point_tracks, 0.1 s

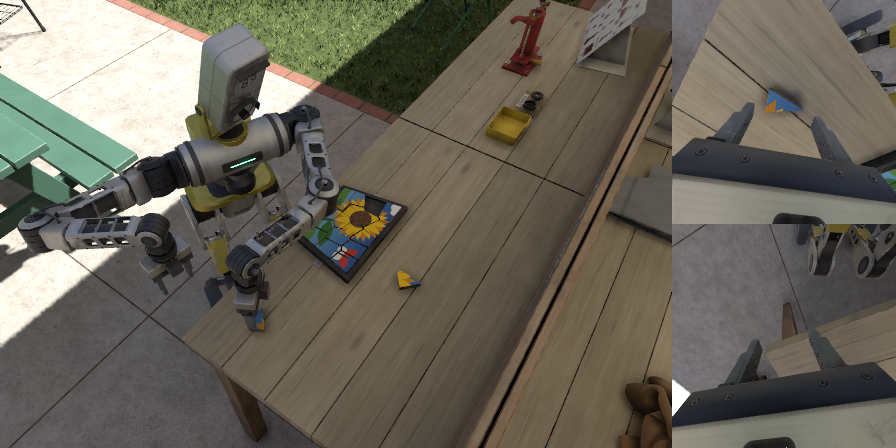R -406 145 1257, 0 63 77, 71 -55 44, 65. L -205 216 1250, 0 63 77, 10 -77 63, 80. Base. Camera 1173, 0 -63 -78
0: (163.1, 252.4, 1.164)
1: (161.5, 290.1, 1.238)
2: (190.0, 270.1, 1.276)
10: (247.8, 282.5, 1.157)
11: (258.4, 291.1, 1.281)
12: (250.3, 325.7, 1.218)
base: (0.000, 0.000, 0.000)

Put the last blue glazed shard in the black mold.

10: (248.9, 284.6, 1.168)
11: (259.3, 292.9, 1.292)
12: (251.2, 327.3, 1.229)
